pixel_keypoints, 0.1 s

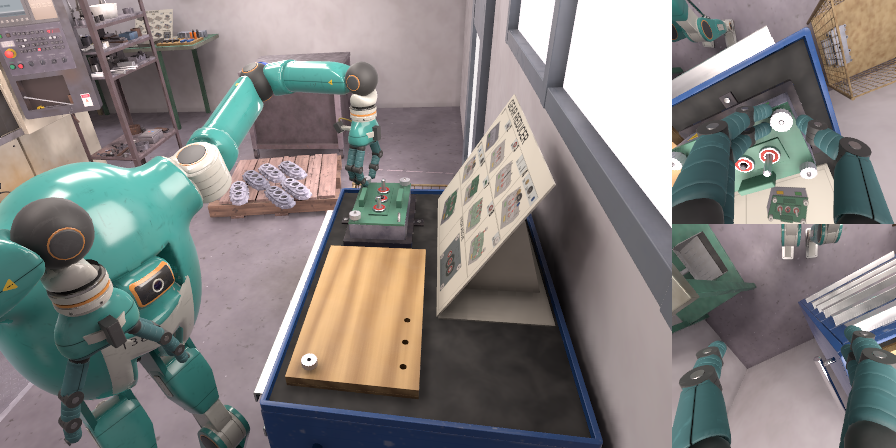R -264 208 585, 8 85 52, 59 -46 66, 126, tips 0 -75 146, 12 74 147, -12 74 147. L 75 -116 1121, 8 85 52, 62 -45 64, 27, tips 0 22 146, 12 -21 147, -12 -22 147. Base. Camera 1534, -8 -85 -52

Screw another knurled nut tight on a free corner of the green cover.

R260637500 L526357500530420506527434493t500500500i500500500m500500500 B500500500
